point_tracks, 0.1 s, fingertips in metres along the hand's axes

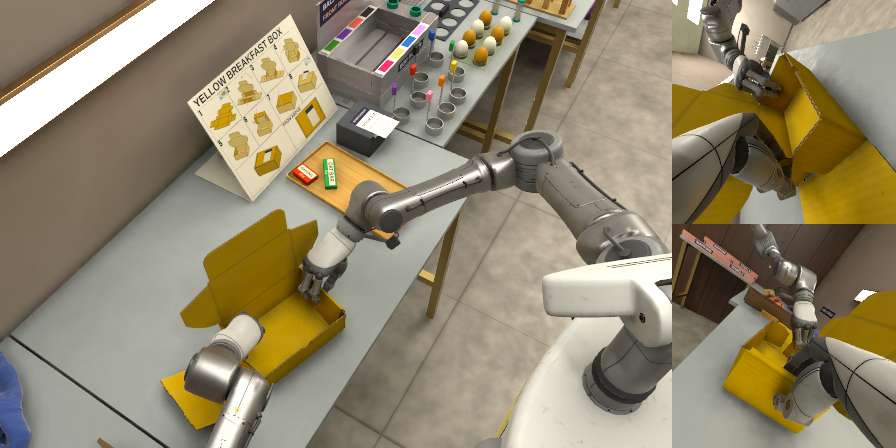R -35 150 1298, -20 74 64, -73 32 -60, 9, tips 17 40 132, 26 65 135, 7 65 134, -11 45 63. L -203 244 1233, -35 26 90, -60 67 -43, 0, tips 18 -42 122, 20 -55 123, 7 -49 67, -11 -47 60. Base. Camera 1969, 0 -62 -78
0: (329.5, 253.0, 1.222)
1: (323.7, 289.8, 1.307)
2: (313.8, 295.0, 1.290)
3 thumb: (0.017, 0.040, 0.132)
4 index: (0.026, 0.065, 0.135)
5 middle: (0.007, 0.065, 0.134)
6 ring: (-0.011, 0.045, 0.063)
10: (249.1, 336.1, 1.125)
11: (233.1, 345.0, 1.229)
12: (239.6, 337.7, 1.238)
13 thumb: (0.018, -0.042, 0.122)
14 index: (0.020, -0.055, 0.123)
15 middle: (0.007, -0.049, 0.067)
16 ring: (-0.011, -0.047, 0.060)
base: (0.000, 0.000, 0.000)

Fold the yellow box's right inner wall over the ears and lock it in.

0: (332.6, 251.1, 1.227)
1: (322.3, 290.3, 1.305)
2: (315.5, 293.5, 1.292)
3 thumb: (0.018, 0.061, 0.123)
4 index: (0.024, 0.053, 0.130)
5 middle: (0.006, 0.054, 0.129)
6 ring: (-0.011, 0.046, 0.061)
10: (249.4, 336.3, 1.126)
11: (233.4, 345.0, 1.230)
12: (240.0, 337.7, 1.238)
13 thumb: (0.019, -0.063, 0.112)
14 index: (0.024, -0.037, 0.111)
